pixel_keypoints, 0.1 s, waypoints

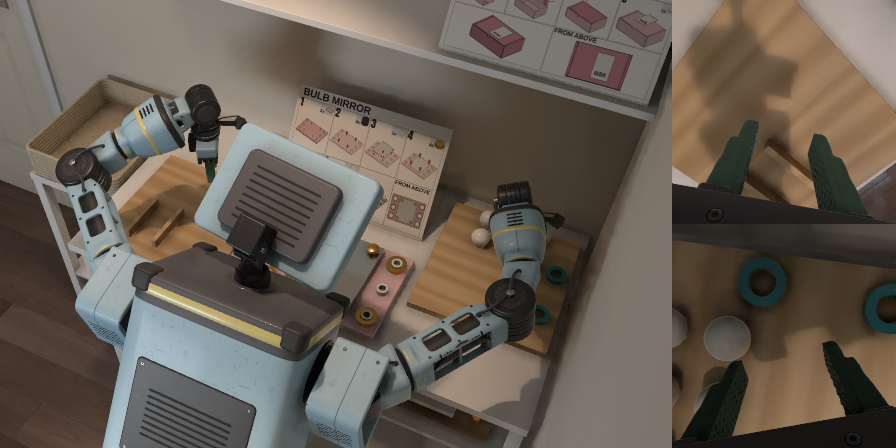R 460 82 1808, 31 67 68, -6 72 -69, 63. L -308 -133 1875, -2 67 74, 8 74 -67, 43. Base. Camera 1470, 2 -68 -74

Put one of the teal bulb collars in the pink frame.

R709506506715532506724571506 L371364500 B500500500
